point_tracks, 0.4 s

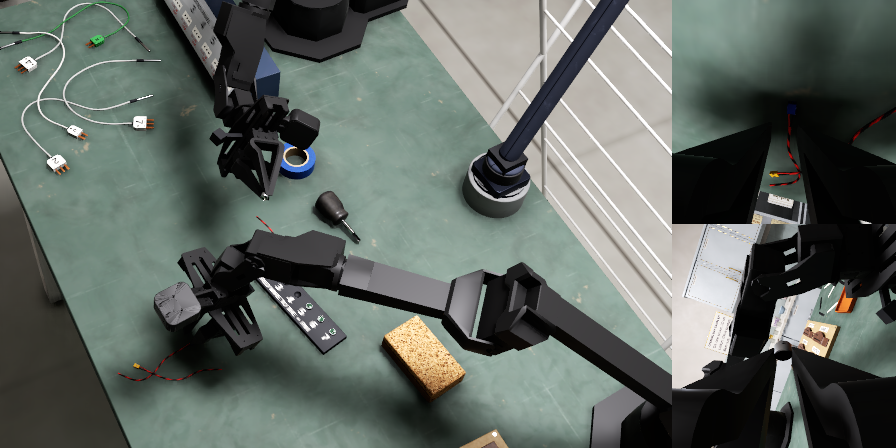R -91 -45 1296, 27 82 -50, -50 57 66, 9. L -198 151 1331, -51 57 64, 55 79 -27, 15. Camera 1227, 10 -56 -82
0: (245.9, 120.6, 1.356)
1: (271.3, 183.1, 1.286)
2: (261.7, 195.8, 1.305)
10: (229.3, 287.2, 1.254)
11: (196.9, 343.9, 1.327)
12: (184.1, 323.1, 1.336)

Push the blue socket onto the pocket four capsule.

0: (245.9, 120.6, 1.356)
1: (270.6, 184.0, 1.288)
2: (262.4, 194.8, 1.304)
10: (229.2, 290.1, 1.261)
11: (197.6, 346.6, 1.334)
12: (185.0, 325.9, 1.343)
